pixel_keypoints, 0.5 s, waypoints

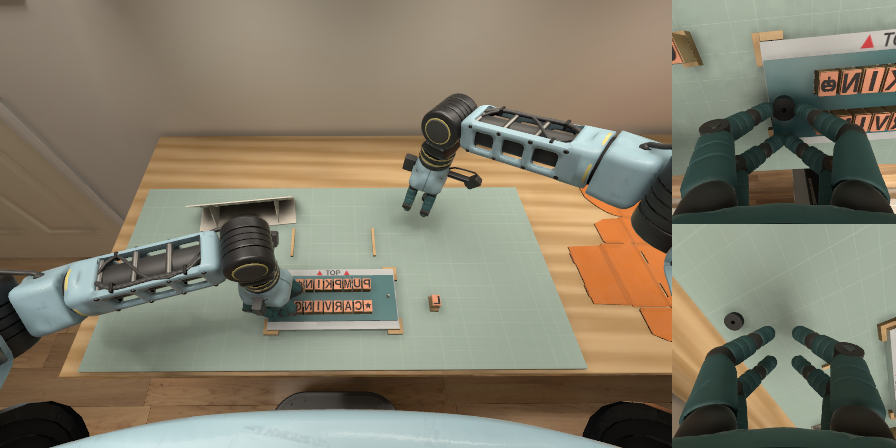R 180 -46 691, -1 54 84, -42 76 -49, 16, tips 19 -16 131, 19 16 131, -19 16 131, -19 -16 131. L -115 152 597, 0 54 84, 100 7 -5, 19, tips 18 17 130, 19 -18 130, -19 -7 127, -19 7 127. Base. Head 0 57. Camera 1431, 0 -54 -84

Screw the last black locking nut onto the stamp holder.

R600380568589425564583451554t500490500i500510500m500510500r500490500 L426581501445618501433617500t500491497i500514495m500503498r500497499 B500500500
